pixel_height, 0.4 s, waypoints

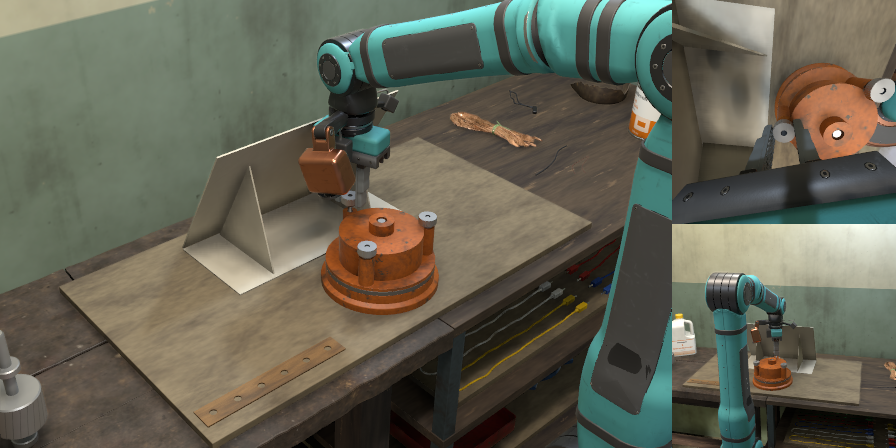R 25 708 1185, 0 100 0, 87 0 -50, 27. Camera 841, 0 54 84, 100 0 0

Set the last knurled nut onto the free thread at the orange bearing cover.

R349199125501500500473
